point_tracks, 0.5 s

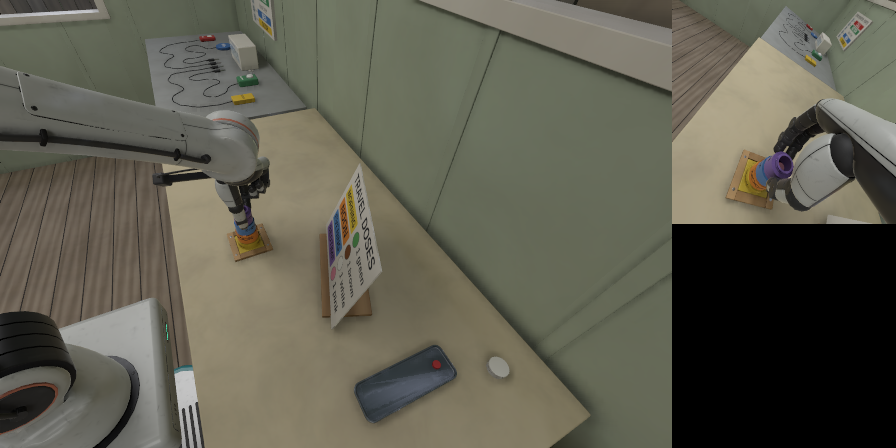R -224 -28 725, -4 69 72, -25 -71 66, 38, tips 21 34 177, 34 93 178, 9 93 178, -14 57 94, -31 56 84. Base. Camera 625, 4 -69 -72
0: (230.0, 169.8, 0.639)
1: (241.4, 219.6, 0.706)
2: (240.2, 202.9, 0.745)
3: (0.021, 0.034, 0.177)
4: (0.034, 0.093, 0.178)
5: (0.009, 0.093, 0.178)
6: (-0.014, 0.057, 0.094)
7: (-0.031, 0.056, 0.084)
base: (0.000, 0.000, 0.000)

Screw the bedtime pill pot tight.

0: (229.7, 170.4, 0.640)
1: (237.5, 217.3, 0.713)
2: (243.7, 205.9, 0.740)
3: (0.023, 0.051, 0.173)
4: (0.033, 0.084, 0.176)
5: (0.009, 0.086, 0.175)
6: (-0.014, 0.057, 0.090)
7: (-0.030, 0.057, 0.080)
